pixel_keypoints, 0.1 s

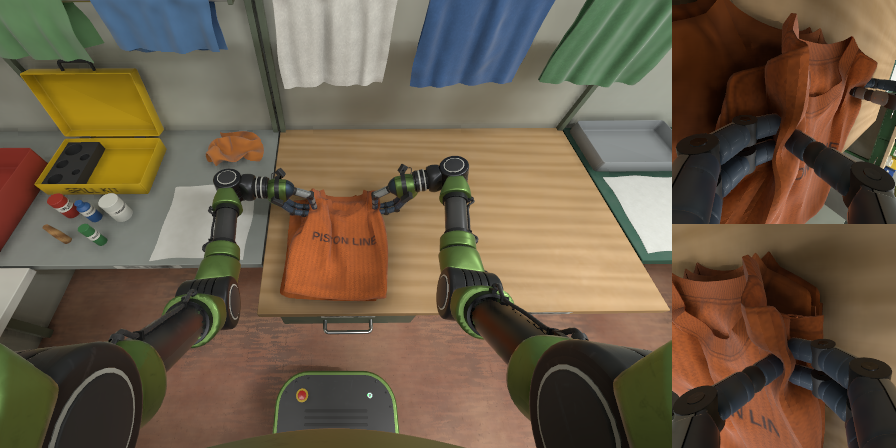R 127 -52 910, -55 44 71, 83 29 47, 0, tips 0 -8 142, 12 10 145, -12 9 145. L -73 -49 889, 74 35 58, 68 -39 -63, 1, tips 0 8 143, 12 -10 145, -12 -10 145. Base. Head 0 58. Camera 1620, 0 -53 -85

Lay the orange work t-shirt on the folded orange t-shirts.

R568443504536472500541475501t500516492i500484493m500486493 L435452509470475511468477505t500482490i500514493m500515493 B500500500
